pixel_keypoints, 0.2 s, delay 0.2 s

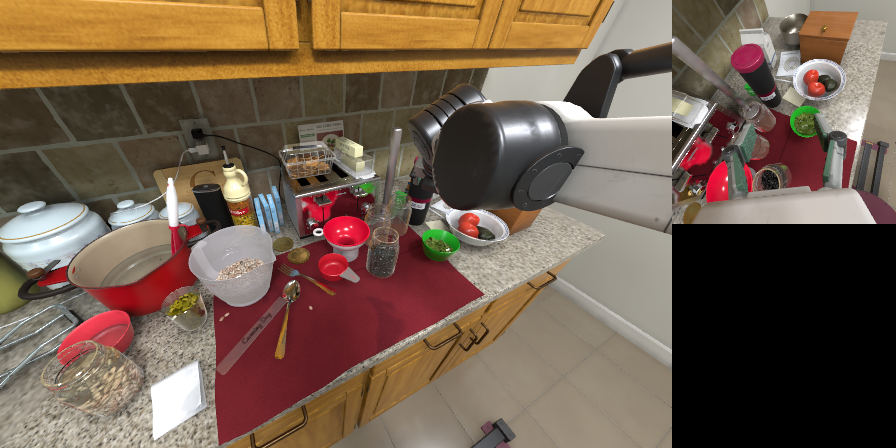R 234 -86 519, 37 15 92, 82 41 -40, 84. Base. Head 23 38. Camera 1412, 0 -79 -61

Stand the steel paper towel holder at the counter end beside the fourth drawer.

R582367601558403565588409621 B500500500
